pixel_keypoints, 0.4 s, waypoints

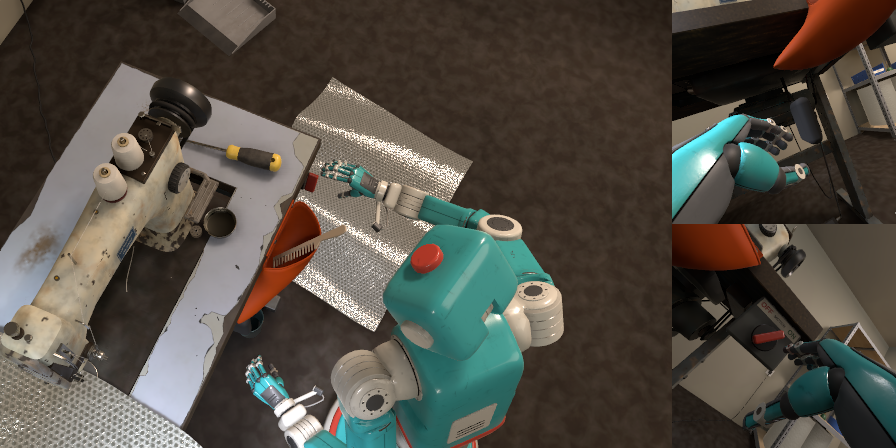R -6 -81 1508, -85 0 52, -42 -58 -70, 63, tips 10 -8 81, 14 69 82, 3 70 83, -8 70 80, -19 69 68. L -142 279 1474, -25 -55 80, 67 49 55, 25, tips 10 -14 82, 14 -49 83, 2 -48 83, -9 -49 81, -19 -50 73. Camera 2007, 6 -39 -92

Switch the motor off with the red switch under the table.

R540438493 L440773500444718507413694493t500522499i500479499m500478500r500479499l501481495
